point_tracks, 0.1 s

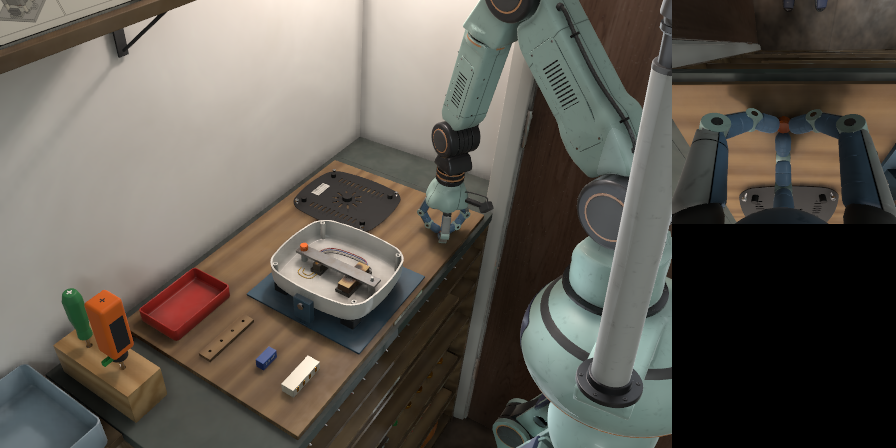R 238 24 1397, -1 79 62, -91 26 -34, 12, tips 0 -14 132, 11 8 132, -11 5 131. Base. Camera 892, 0 -79 -61
0: (447.0, 189.8, 1.323)
1: (446.7, 231.7, 1.402)
2: (434.8, 235.4, 1.391)
3: (0.000, -0.014, 0.132)
4: (0.011, 0.008, 0.132)
5: (-0.011, 0.005, 0.131)
base: (0.000, 0.000, 0.000)

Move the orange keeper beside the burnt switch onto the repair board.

0: (446.8, 191.3, 1.325)
1: (444.4, 233.8, 1.402)
2: (436.8, 236.1, 1.396)
3: (0.000, -0.010, 0.130)
4: (0.006, 0.005, 0.128)
5: (-0.005, 0.003, 0.127)
